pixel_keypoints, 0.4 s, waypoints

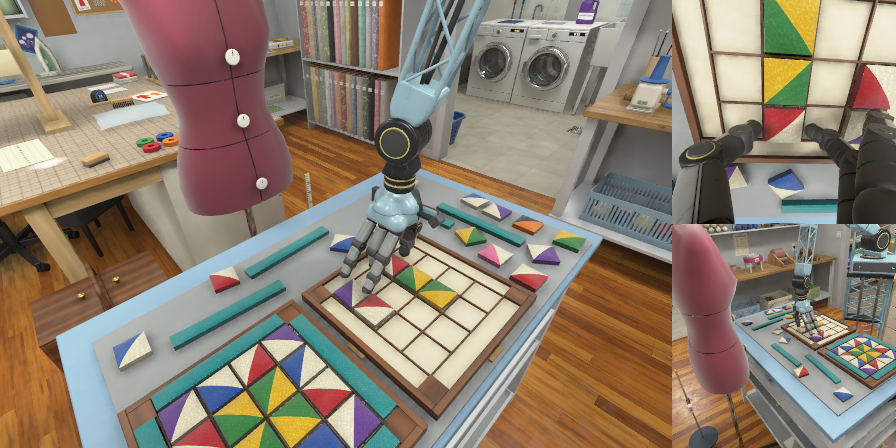R 126 73 761, 2 83 56, -74 39 -54, 58, tips 0 -42 176, 30 111 168, 0 39 179, -30 115 165. Base. Camera 563, -5 -81 -58

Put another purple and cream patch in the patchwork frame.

R571454495581510505550540486t500487500i500508494m500514500r500508493 B500500500
